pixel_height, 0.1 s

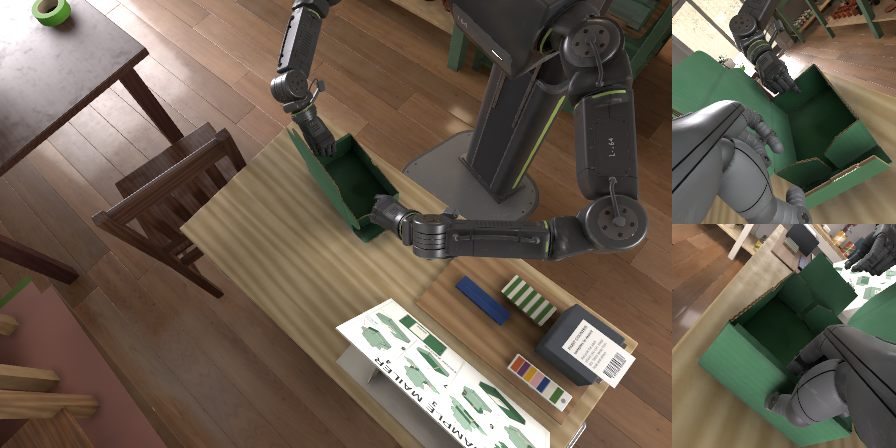R -131 1030 631, 6 99 -10, 58 -11 -81, 0, tips 14 30 104, 14 46 103, 5 38 50, -8 36 47, -18 35 43. L 13 949 406, -13 98 15, 64 20 -75, 24, tips 13 -12 91, 14 -59 91, 6 -37 59, -8 -35 54, -18 -33 47. Base. Camera 1071, -10 92 38, 99 11 0

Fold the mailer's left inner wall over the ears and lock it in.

R329154030501500499501t504533481i506474484m500499503r500500500l500500500 L398230115520500517497t500496500i500499500m500500502r500500500l500500502 B500500500
